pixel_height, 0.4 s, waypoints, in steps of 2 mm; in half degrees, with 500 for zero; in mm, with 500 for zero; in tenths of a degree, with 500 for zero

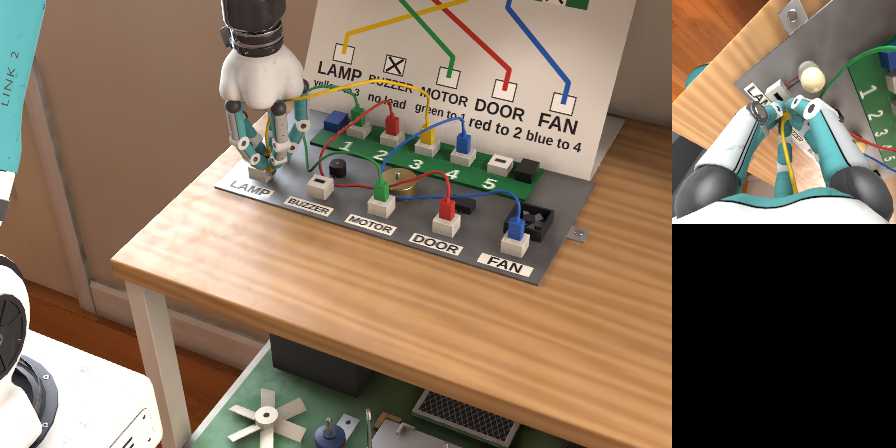R -113 716 1051, 0 100 -1, 88 0 -47, 8, tips 0 -10 148, 14 -3 149, 7 11 147, -6 11 147, -14 -3 149. Base. Camera 1583, -3 62 78, 100 4 0

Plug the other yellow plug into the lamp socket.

R268141442500492500492t500518490i494498498m493488492r507487492l509502496 B500500500
